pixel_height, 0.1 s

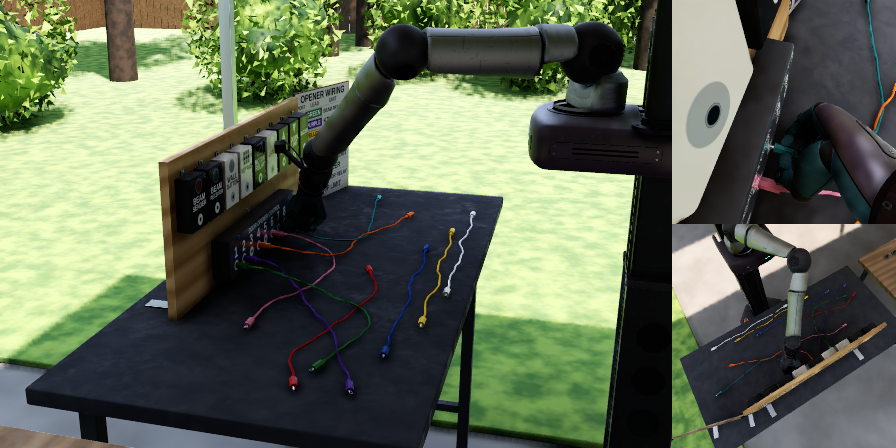R -115 612 1826, -53 84 -13, 33 34 88, 0, tips 15 35 106, 19 55 109, 6 45 62, -11 43 56, -22 42 51. Base. Camera 645, 0 31 95, 100 0 0

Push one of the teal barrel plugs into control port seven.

R285233033500499500499t504517490i504480486m500500500r500500500l500500500 B500500500
